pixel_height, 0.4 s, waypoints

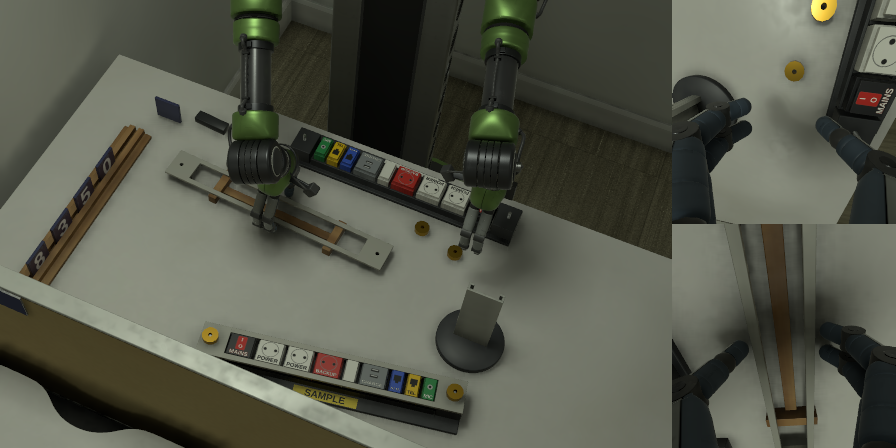R -48 1515 1018, 0 100 0, -46 0 -89, 66, tips 0 -42 145, 12 41 147, -12 41 146. L 305 1438 928, -3 99 -15, 41 15 90, 60, tips 0 39 145, 12 -38 147, -12 -38 147. Base. Camera 1543, 3 84 54, 100 -4 0

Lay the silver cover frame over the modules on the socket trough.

R277206028500500500501t500500500i500500500m500500500 L474249112500500500501t500500500i500500500m500499500 B500500500
